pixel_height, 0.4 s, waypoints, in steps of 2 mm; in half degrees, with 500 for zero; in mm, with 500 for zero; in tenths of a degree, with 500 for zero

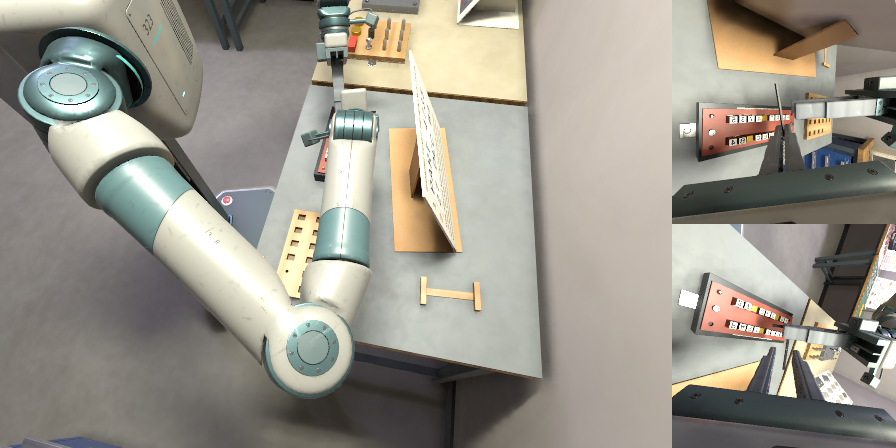R 17 609 582, 5 65 76, -4 -76 65, 30. L -23 627 607, 4 71 -70, 4 -71 -71, 4. Base. Camera 1540, -5 89 45, 100 5 0

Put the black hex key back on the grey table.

R357115457500500500500 L340115456500500500496 B500500500
